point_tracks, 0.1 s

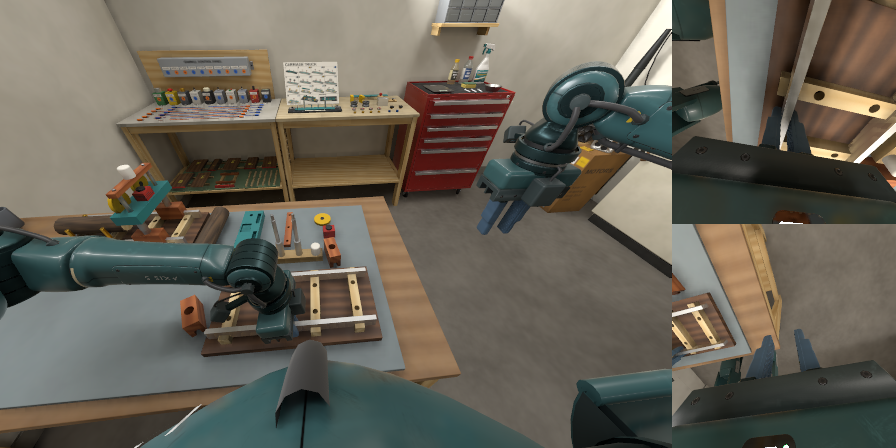R 286 3 403, 0 74 67, 100 -5 6, 30. L -88 211 458, 14 73 67, -9 -66 74, 10. Base. Camera 512, 0 -74 -67
0: (534.0, 163.5, 0.323)
1: (480.9, 225.5, 0.402)
2: (507.1, 224.1, 0.405)
10: (272.9, 296.2, 0.378)
11: (292.2, 319.1, 0.469)
12: (291.3, 333.8, 0.447)
base: (0.000, 0.000, 0.000)

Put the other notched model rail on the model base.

0: (533.9, 163.5, 0.323)
1: (480.8, 225.5, 0.402)
2: (507.0, 224.1, 0.405)
10: (272.7, 296.5, 0.378)
11: (292.5, 315.8, 0.475)
12: (291.1, 337.9, 0.442)
